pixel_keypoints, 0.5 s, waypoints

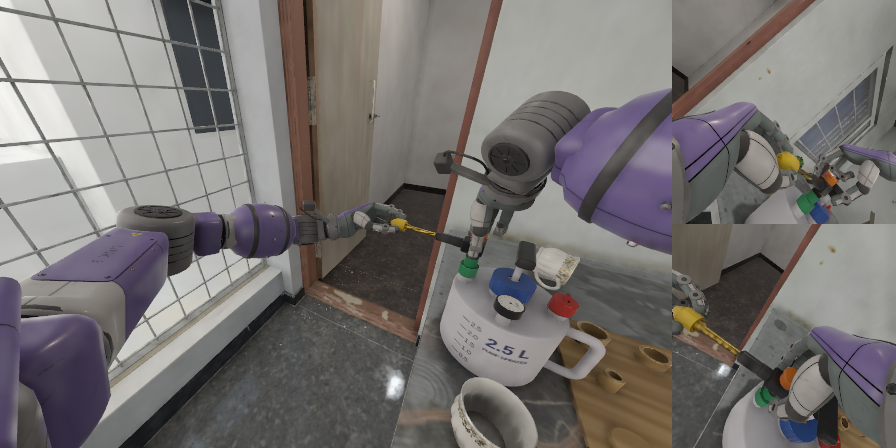R 254 38 417, 0 88 47, 57 -39 73, 35, tips 15 22 124, 24 73 125, 6 72 125, -10 40 66. L 136 0 509, 78 28 -56, -61 54 -58, 19, tips 15 -30 124, 24 -64 125, 6 -64 125, -10 -40 63. Base. Head 40 28. Camera 448, 0 -88 -47

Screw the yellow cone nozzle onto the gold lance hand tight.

R659434500636541495639519504t500499500i501500500r500500500 L517480501559506526562491477t501485496i499509498m500505498r500499495 B500500500
